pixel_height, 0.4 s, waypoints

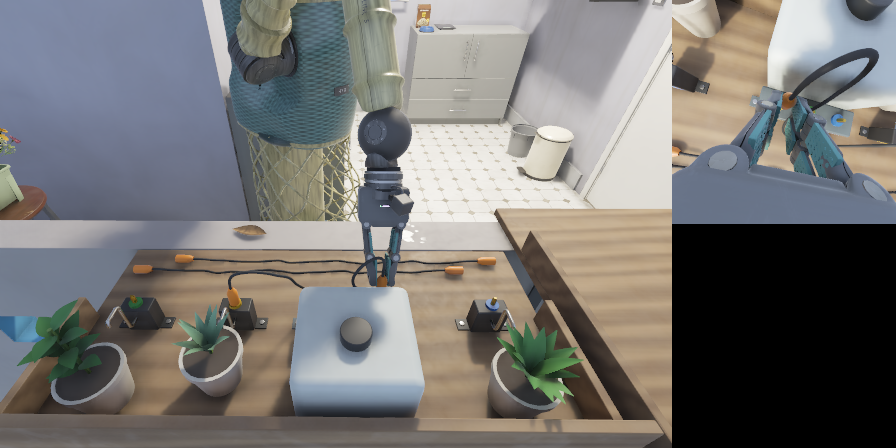R 76 436 398, -1 87 -50, -100 0 1, 16. Camera 559, 0 64 77, 100 0 0

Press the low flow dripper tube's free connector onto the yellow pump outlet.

R383277109499500500484
